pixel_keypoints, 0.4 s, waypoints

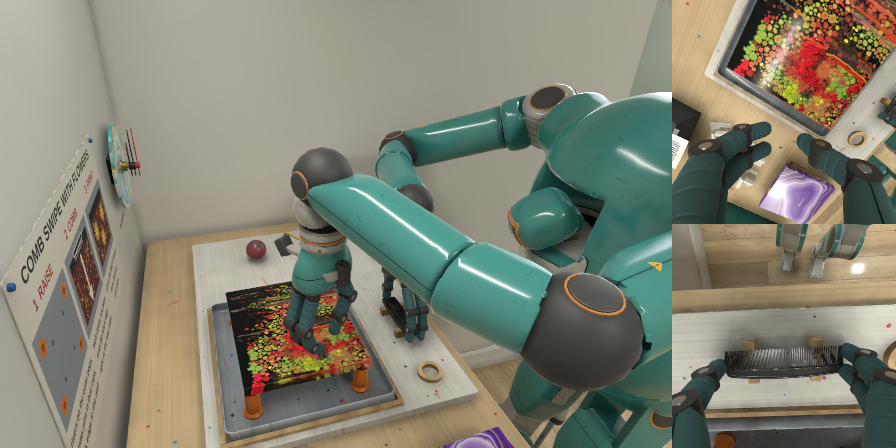R 127 174 905, -2 89 46, 31 44 -84, 116, tips 0 -68 146, 12 65 147, -12 65 147. L -17 154 645, 0 88 47, 68 -34 65, 25, tips 0 22 145, 12 -21 146, -12 -20 146. Base. Camera 613, 1 -89 -46

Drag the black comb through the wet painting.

R573531486550586478578641490t500515503i500490502m500488502 L483547510499639513474665511t500500500i500499500m500500500
